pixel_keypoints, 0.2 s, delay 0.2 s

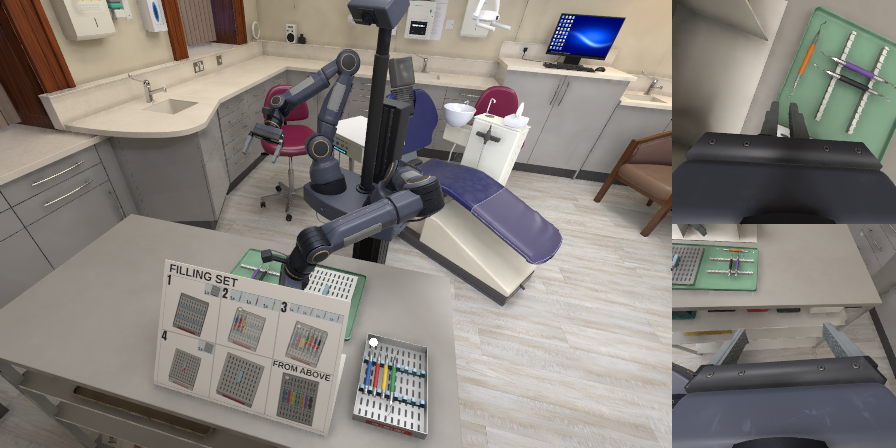R -297 -267 1208, -33 92 -20, -94 -32 9, 110. L -165 205 851, -51 70 50, -4 -60 80, 14. Base. Camera 758, 5 -80 -60

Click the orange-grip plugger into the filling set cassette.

R434357500439404500408389500 L428566511416593524410607525 B500500500
